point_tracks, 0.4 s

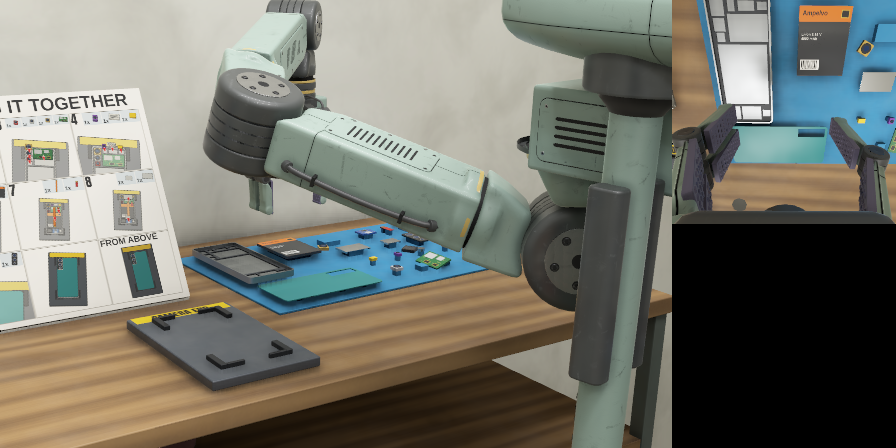R -64 -36 1535, -3 97 25, 80 -13 59, 88. Base. Camera 477, 3 -97 -26
0: (291.4, 114.6, 1.504)
1: (258.1, 202.6, 1.503)
2: (320.5, 193.7, 1.566)
base: (0.000, 0.000, 0.000)

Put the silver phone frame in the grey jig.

0: (248.6, 144.1, 1.516)
1: (215.3, 231.4, 1.515)
2: (278.9, 221.4, 1.578)
